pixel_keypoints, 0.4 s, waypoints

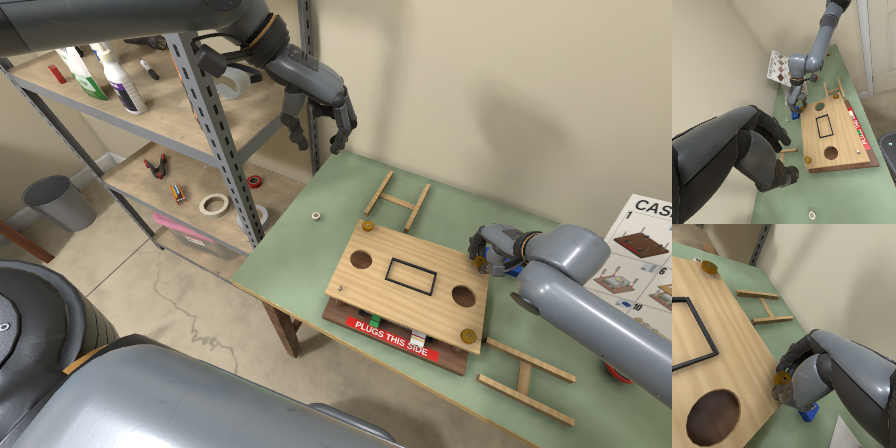R 310 80 645, 0 61 79, -6 -79 61, 17, tips 16 30 123, 25 63 124, 6 64 124, -13 42 57. L -26 -128 465, 0 60 80, -100 0 0, 32, tips 17 -22 123, 26 -71 125, 6 -71 125, -13 -40 66. Base. Camera 1493, 0 -60 -80

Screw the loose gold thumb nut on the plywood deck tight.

R666504502639559512644550491t503517494i499493498m500490496r500500500 L478257500467376500497376500t500501500i500500500m500500500r500500500 B500500500
